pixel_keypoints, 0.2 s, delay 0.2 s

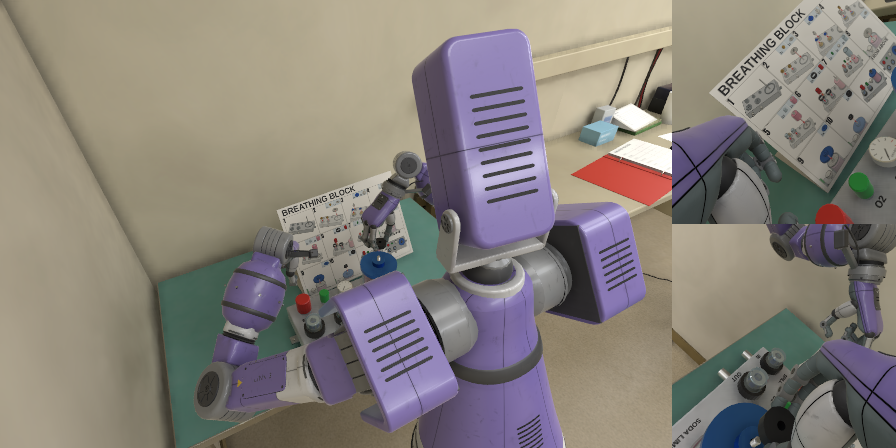R 119 49 1020, 7 79 61, -81 40 -43, 28, tips 15 24 124, 24 67 126, 6 66 125, -10 43 56. L -108 134 985, 7 79 61, 5 61 -79, 19, tips 17 -23 107, 17 -70 108, 6 -44 74, -10 -40 66. Base. Camera 910, -7 -79 -61

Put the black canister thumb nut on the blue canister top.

R541483514546531509537539516t502520495i498489497m500491497r500499501 L452522500458584497459565503t500501500i500500500m500500499r500500500 B500500500
